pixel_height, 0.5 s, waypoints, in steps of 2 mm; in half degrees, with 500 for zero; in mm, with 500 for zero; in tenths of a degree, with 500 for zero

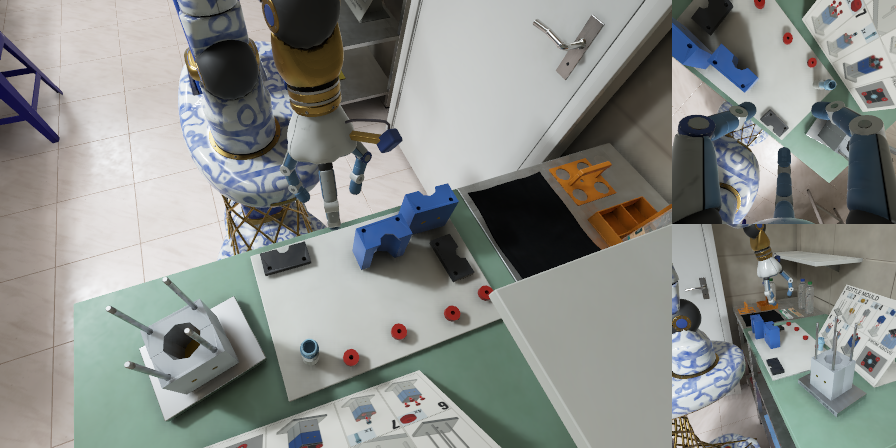R 5 435 291, 13 96 -26, -81 -5 -59, 71, tips 0 -44 146, 38 22 147, -38 22 147. Base. Camera 1535, 2 87 50, 100 -3 0

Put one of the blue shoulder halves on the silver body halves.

R407187521493413518501i500500500m500500500 B500500500
